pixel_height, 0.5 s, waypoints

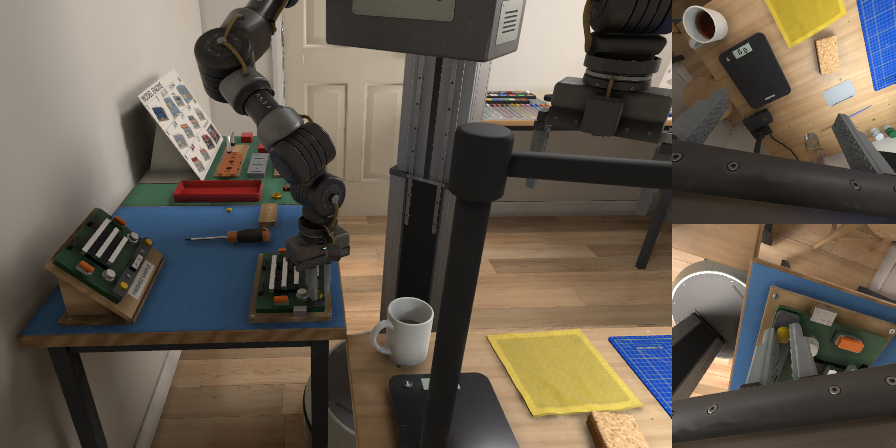R -26 545 756, 0 100 -1, -84 0 -55, 14. L 298 227 524, 0 100 0, 81 0 -59, 110. Camera 590, 1 47 88, 100 -2 0

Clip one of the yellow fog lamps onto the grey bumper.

R317289047501500500515 L584188363
